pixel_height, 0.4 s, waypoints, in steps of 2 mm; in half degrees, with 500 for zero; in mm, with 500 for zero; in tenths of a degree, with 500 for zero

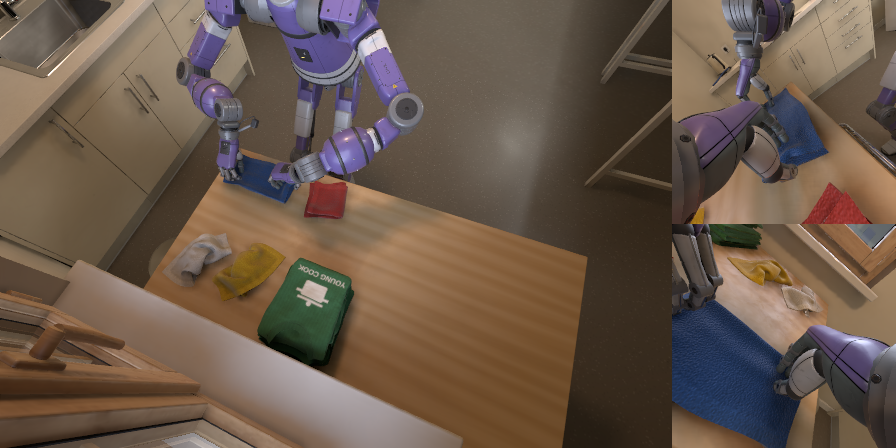R -417 975 685, 0 100 0, -31 0 -95, 12, tips 15 33 124, 21 60 125, 4 61 125, -13 61 122. L -236 960 624, -10 99 5, 89 11 -43, 37, tips 15 -21 124, 21 -73 125, 4 -72 125, -12 -73 122. Base. Camera 1816, -7 90 44, 100 8 0

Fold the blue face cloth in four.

R239173420500500500501t501500500i499501500m499500501 L288183429501500502499t500500500i500500500m500500500r500500500 B500500500
